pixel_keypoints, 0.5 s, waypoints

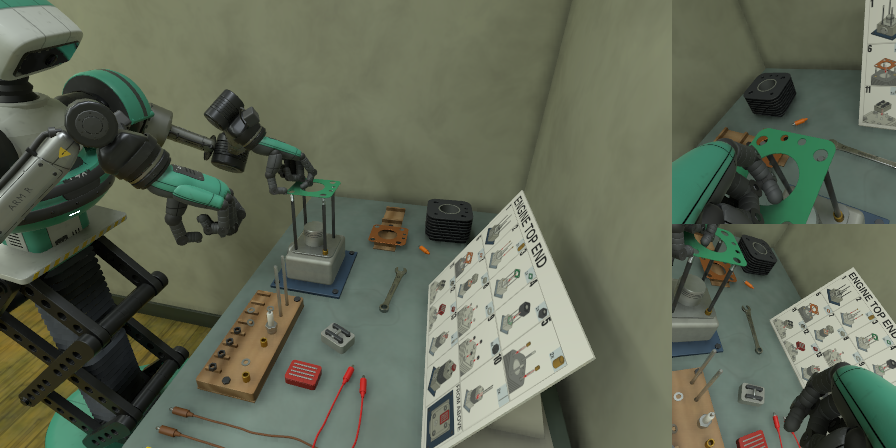R -186 27 580, 1 87 49, 91 -21 36, 11, tips 18 28 107, 17 65 108, 6 43 75, -10 40 66, -22 39 60. L -90 -66 845, 18 95 24, -86 27 -44, 18, tips 16 -23 106, 18 -69 108, 6 -44 66, -10 -42 59, -22 -41 53. Base. Camera 582, -1 -87 -49

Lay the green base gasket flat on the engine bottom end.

R361412497364528498388520500t500500500i500501500m500500500r500500500l500500500 L449401527453484528466478524t500498499i501504498m500499500r500500500l500500500 B500499500
